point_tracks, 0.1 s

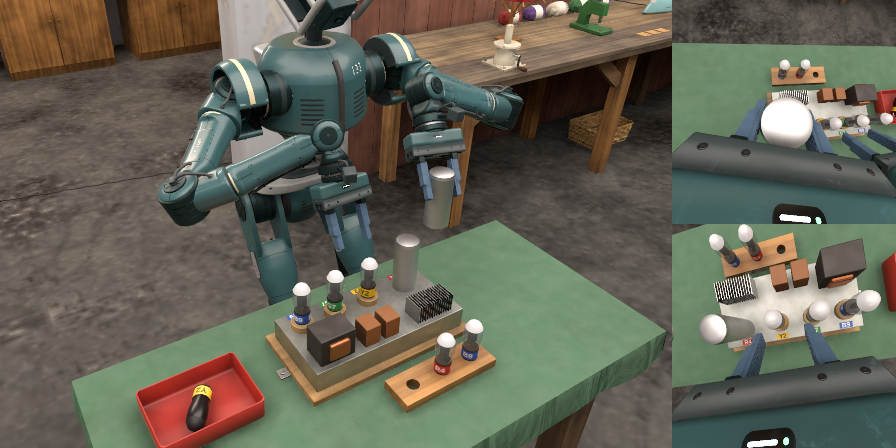R 33 28 1187, 24 95 18, -84 30 -46, 55. L 211 -63 1184, 16 98 -8, -96 14 -23, 50. Base. Camera 879, 1 -84 -55
0: (337.1, 178.7, 1.165)
1: (367.0, 231.4, 1.204)
2: (335.9, 243.1, 1.169)
10: (430.8, 132.4, 1.194)
11: (425.1, 193.4, 1.176)
12: (457.6, 188.9, 1.192)
base: (0.000, 0.000, 0.000)

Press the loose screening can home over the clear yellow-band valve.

0: (309.8, 176.7, 1.159)
1: (343.7, 228.7, 1.194)
2: (312.7, 241.5, 1.156)
10: (408.7, 136.0, 1.170)
11: (404.9, 198.0, 1.152)
12: (433.6, 194.1, 1.166)
